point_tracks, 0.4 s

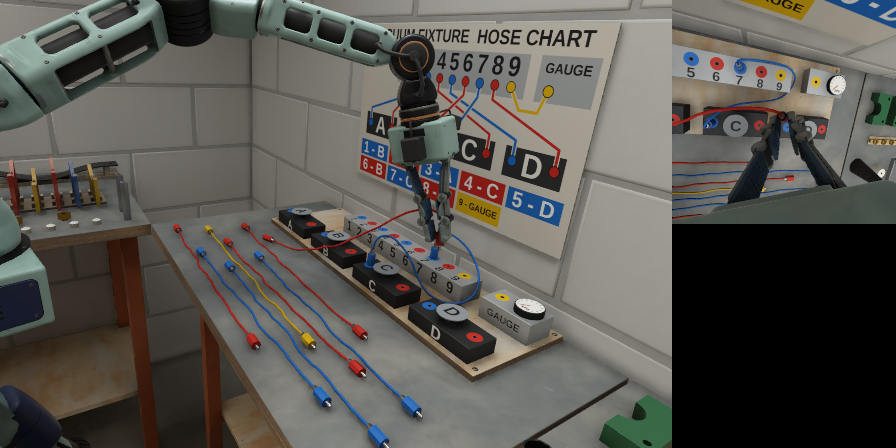R 172 8 785, 20 94 26, 81 -1 -58, 14. Base. Camera 1287, 6 -93 -36
0: (425.4, 158.9, 0.755)
1: (426.7, 228.0, 0.795)
2: (445.6, 227.9, 0.775)
base: (0.000, 0.000, 0.000)

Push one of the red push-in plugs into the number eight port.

0: (432.1, 153.3, 0.760)
1: (440.2, 213.3, 0.824)
2: (449.3, 215.5, 0.810)
